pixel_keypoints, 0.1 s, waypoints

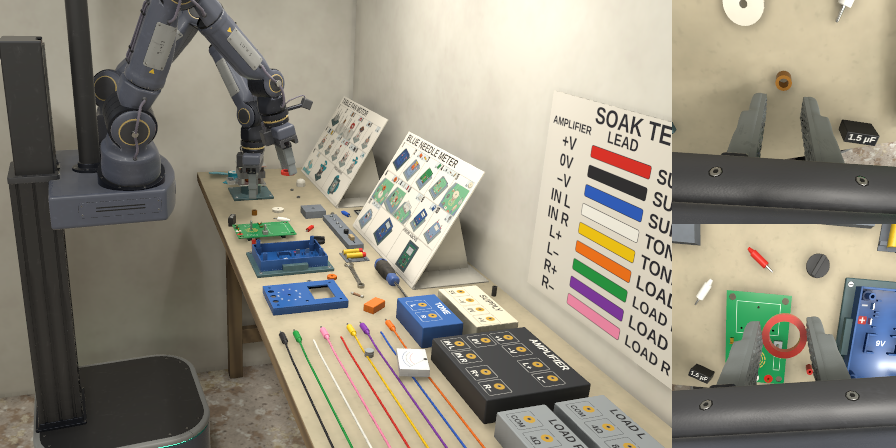R -120 -143 1741, 21 87 44, 45 32 -83, 35. L -235 -90 1955, -4 94 33, 0 33 -94, 27. Base. Camera 646, 3 -94 -34

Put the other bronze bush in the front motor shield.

R440349500451413492453417508 L418406506 B500500500
